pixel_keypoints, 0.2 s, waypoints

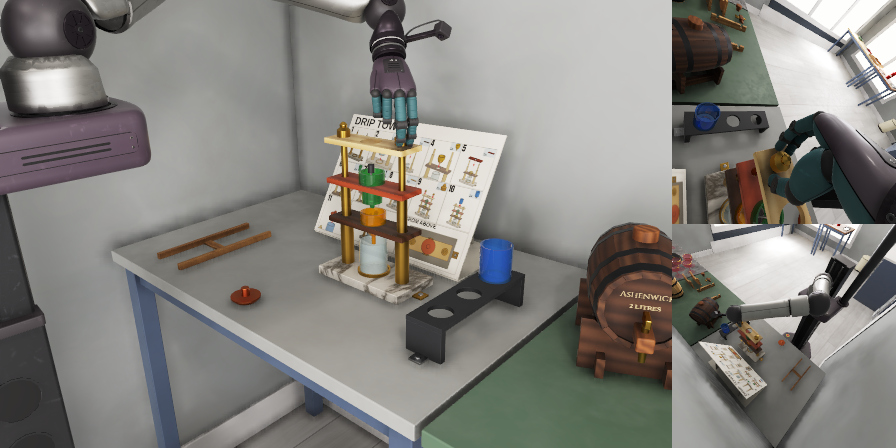R 117 -154 1027, 4 93 35, 5 35 -93, 31, tips 15 23 124, 24 69 125, 6 70 125, -10 42 58, -22 41 52. Base. Camera 526, -4 -93 -36

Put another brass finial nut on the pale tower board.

R565262500556363499574371501t500500500i499502500m500501500r500499505l501499505 B500500500
